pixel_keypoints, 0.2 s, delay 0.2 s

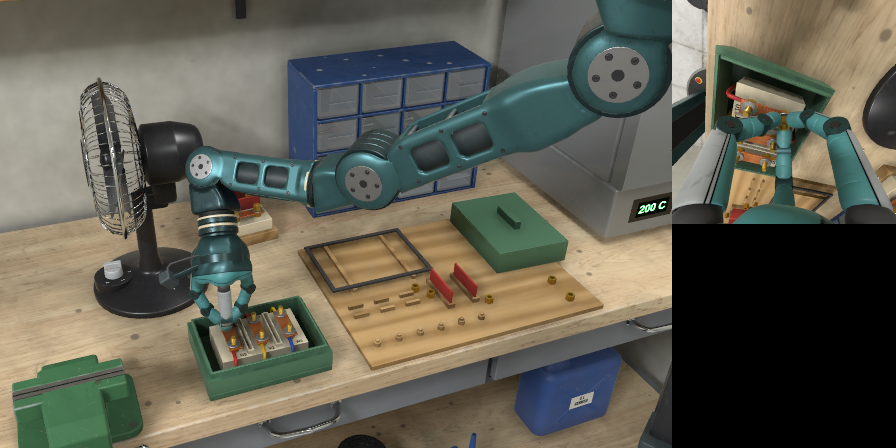R -177 151 1189, -2 85 53, -20 -52 83, 9, tips 0 -12 150, 11 6 150, -11 7 151. Base. Camera 833, 2 -85 -53

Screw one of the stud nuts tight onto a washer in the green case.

R385546499385643504394634495t500505498i494497497m508495495 B500500500
